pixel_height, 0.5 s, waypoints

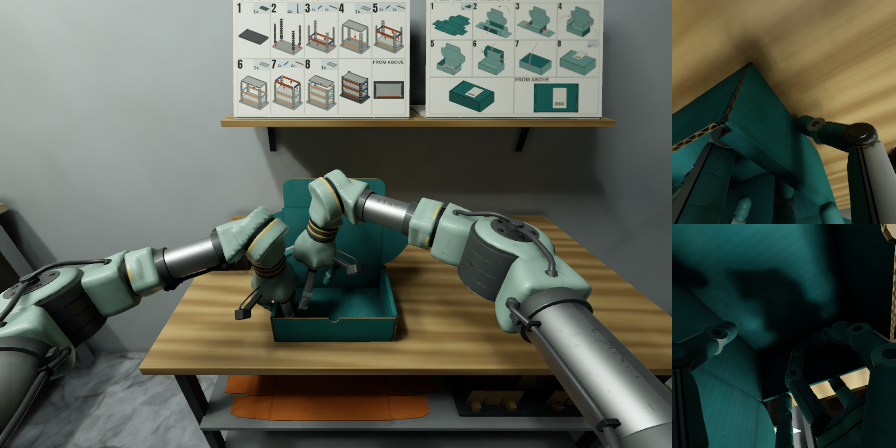R -70 449 478, -27 96 5, -83 -21 -52, 106, tips 0 -60 147, 51 30 146, -55 33 146. L -116 491 452, 4 97 23, -100 4 1, 12, tips 0 22 145, 9 -5 143, -9 -5 143. Base. Head 0 31. Camera 519, 0 52 86, 100 0 0

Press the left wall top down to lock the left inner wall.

R305288059497501496485t500500500i500500500m511489502 L283306028500500500521t500503501i513493504m487492503 B500500500 E501501
